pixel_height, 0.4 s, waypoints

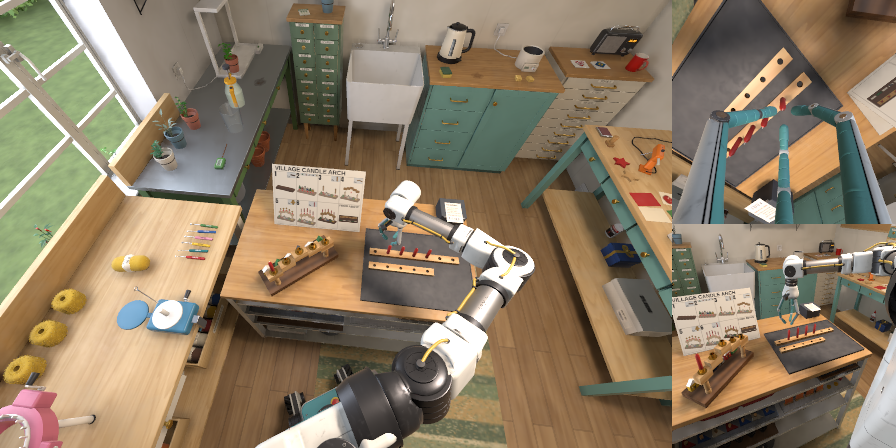R 236 1028 611, 0 100 0, -17 0 99, 26, tips 0 -19 200, 17 10 200, -17 10 200. Base. Camera 1176, 0 83 56, 100 0 0

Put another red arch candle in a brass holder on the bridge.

R389246075500501499500t500500500i500500500m499500500 B500500500
